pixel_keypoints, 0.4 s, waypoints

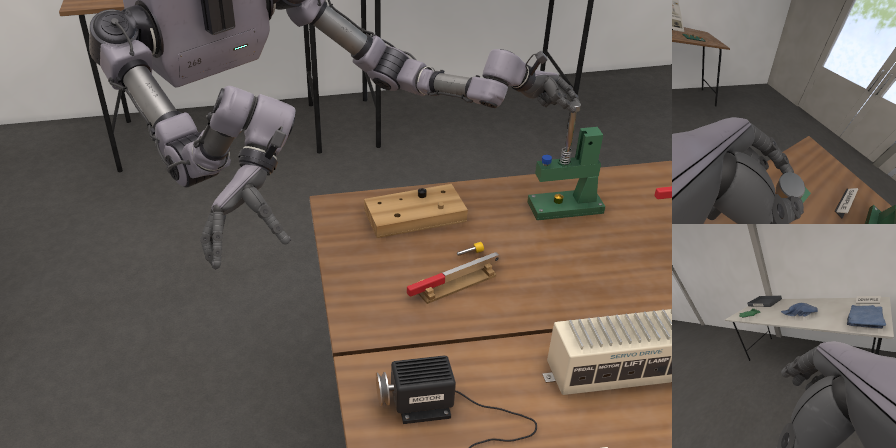R -140 41 1300, 33 94 -6, -93 31 -19, 96, tips 15 -12 123, 26 105 124, 5 106 125, -16 106 122, -40 102 103. L 581 -290 1964, 71 71 4, -42 46 -78, 11, tips 18 -30 123, 22 -67 125, 5 -45 63, -12 -43 55, -28 -40 51. Base. Camera 1330, -4 -78 -62

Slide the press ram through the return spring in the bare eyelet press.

R390433500t500500500i500500500r500500500 L698287509731340511732337507t506460479i497550468m500500500r500500500l500500500 B500500500
